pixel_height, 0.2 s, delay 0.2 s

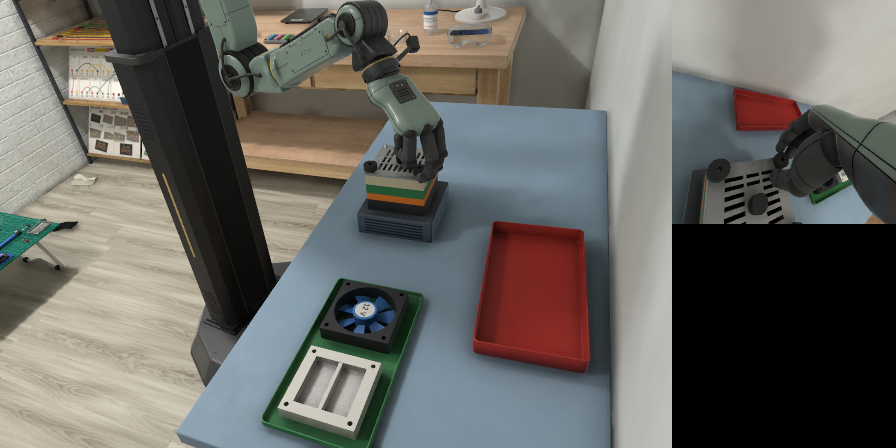R 92 471 782, 0 100 1, 49 0 -87, 28, tips 19 33 148, 30 80 150, 8 80 150, -13 48 79. Camera 623, -7 60 80, 99 12 0

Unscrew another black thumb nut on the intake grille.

R418165153500568500494t500503500i500496500m500496500r500500501
